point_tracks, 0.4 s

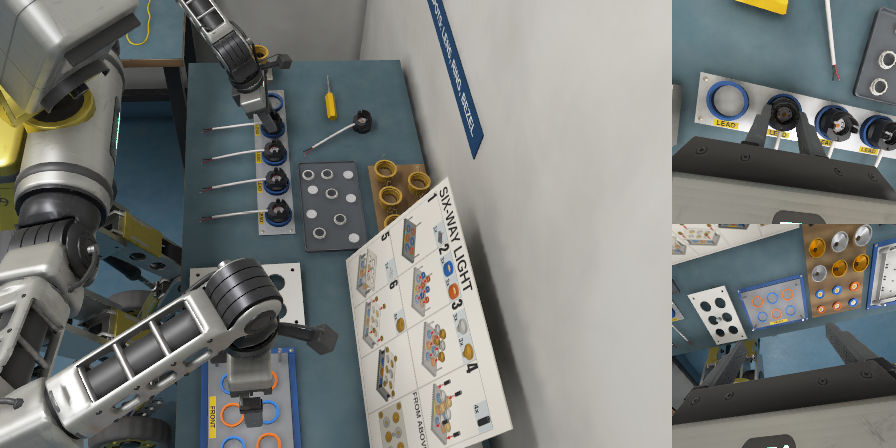R -106 188 795, -7 56 83, 11 83 -55, 110. L -146 -233 1406, 27 51 82, 11 83 -55, 35. Base. Camera 1081, 7 -56 -83
0: (247.0, 332.5, 0.695)
1: (249.2, 324.4, 0.830)
2: (253.2, 423.1, 0.759)
10: (249.0, 81.9, 1.307)
11: (270.2, 128.0, 1.391)
12: (269.1, 109.9, 1.421)
base: (0.000, 0.000, 0.000)

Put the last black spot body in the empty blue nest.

0: (247.0, 332.5, 0.695)
1: (249.1, 324.4, 0.830)
2: (253.1, 423.1, 0.759)
10: (249.1, 81.1, 1.306)
11: (270.4, 129.8, 1.385)
12: (268.9, 107.0, 1.423)
